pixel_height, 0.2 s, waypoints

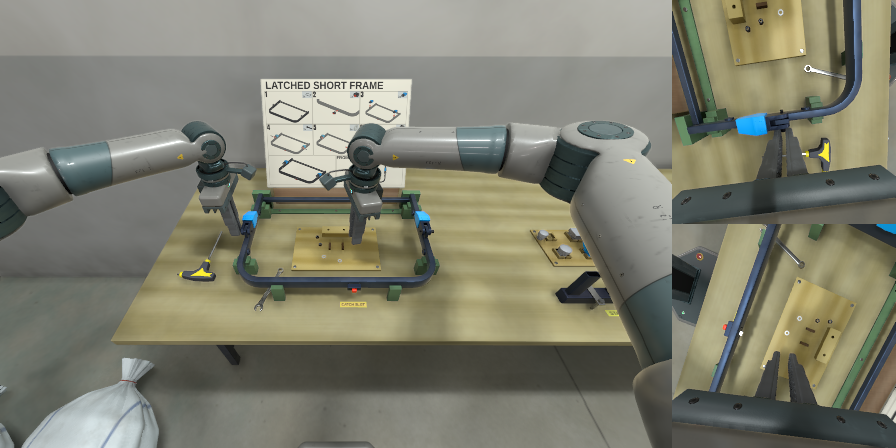R 50 535 485, -5 100 0, -24 -1 97, 16. L -273 547 521, 0 100 0, 1 0 -100, 8. Base. Head 0 45. Camera 637, 0 71 70, 100 0 0

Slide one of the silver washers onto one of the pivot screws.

R342246063501498496500 L235228090500500500492
